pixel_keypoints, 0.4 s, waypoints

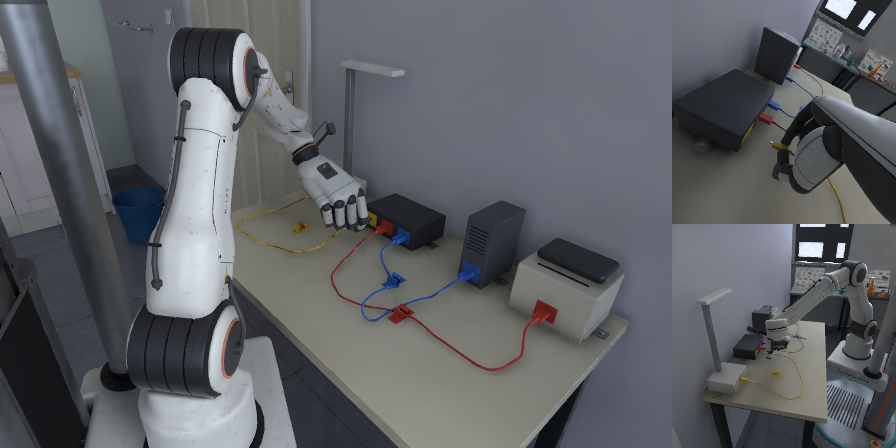R 32 13 1026, 18 82 55, 64 32 -69, 0, tips 24 51 154, 26 79 157, 9 64 90, -14 61 81, -31 59 73. Base. Camera 530, 2 -88 -48

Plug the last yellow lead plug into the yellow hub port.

R515439531520501525528505520t502512496i502488495m500500500r500501499l501500500
